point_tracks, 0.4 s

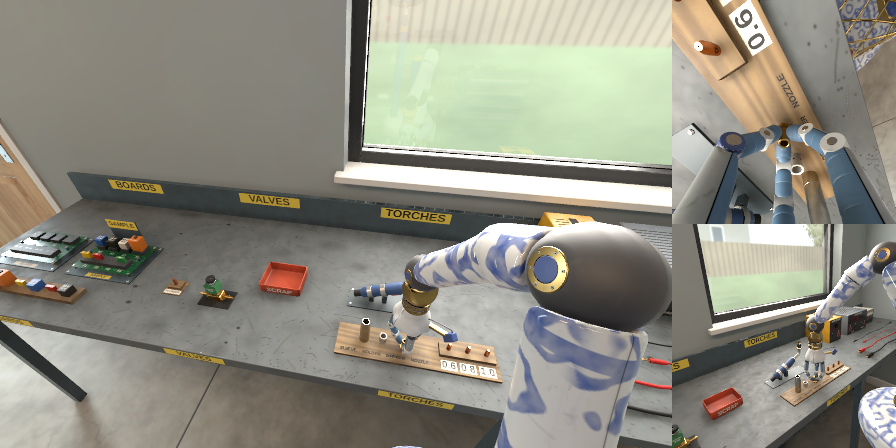R 175 298 724, -1 80 60, -94 20 -28, 8, tips 0 -11 146, 10 6 147, -11 6 147. Base. Camera 710, 0 -80 -60
0: (412.1, 312.1, 0.652)
1: (408.9, 339.4, 0.728)
2: (399.3, 342.9, 0.720)
3: (0.000, -0.011, 0.146)
4: (0.010, 0.006, 0.147)
5: (-0.011, 0.006, 0.147)
base: (0.000, 0.000, 0.000)

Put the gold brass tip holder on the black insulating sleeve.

0: (414.5, 302.7, 0.640)
1: (409.3, 331.4, 0.716)
2: (403.1, 335.0, 0.708)
3: (0.000, -0.003, 0.142)
4: (-0.001, -0.001, 0.140)
5: (-0.001, 0.000, 0.141)
